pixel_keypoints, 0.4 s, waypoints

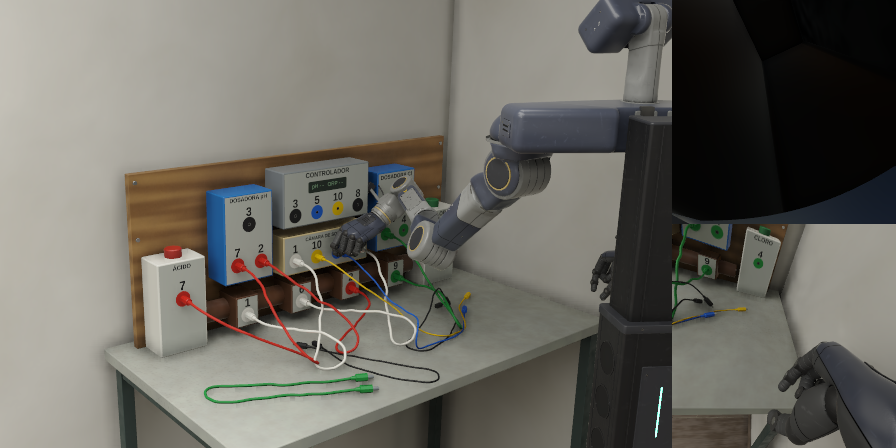R 633 160 1946, -34 88 32, -24 -41 88, 13, tips 14 27 125, 15 67 126, 6 44 75, -10 40 66, -21 39 60. L 16 88 2067, -36 88 31, 72 5 69, 0, tips 17 -37 105, 19 -57 107, 7 -45 62, -10 -43 56, -22 -42 51. Base. Camera 769, 1 -97 -26

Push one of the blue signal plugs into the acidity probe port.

R783532500765603499756592502t500500500i500500500m500500500r500499500l500500500 L521487504506548504500548504t503478486i507527475m500500500r500500500l501501500 B500500500
